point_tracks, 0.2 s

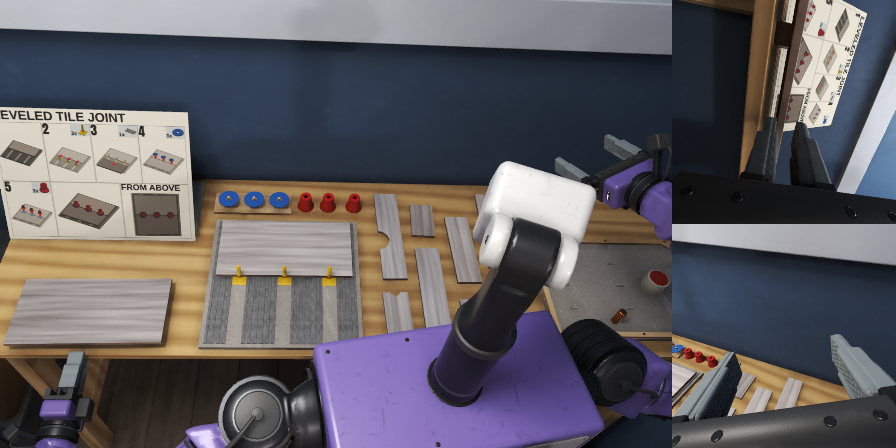R 447 -123 972, -35 -53 77, 90 -41 13, 94. L -501 266 1058, -4 -78 62, 7 -62 -78, 18. Base. Camera 1048, 6 -62 -78
0: (637.8, 186.6, 0.880)
1: (558.2, 166.9, 0.965)
2: (612.2, 141.9, 0.980)
10: (60.5, 422.5, 0.983)
11: (74.2, 355.9, 1.043)
12: (80.1, 364.4, 1.073)
base: (0.000, 0.000, 0.000)

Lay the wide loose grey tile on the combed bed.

0: (638.1, 186.7, 0.880)
1: (558.5, 167.0, 0.965)
2: (612.4, 142.0, 0.980)
10: (63.1, 414.3, 0.994)
11: (76.3, 348.6, 1.053)
12: (82.3, 357.1, 1.083)
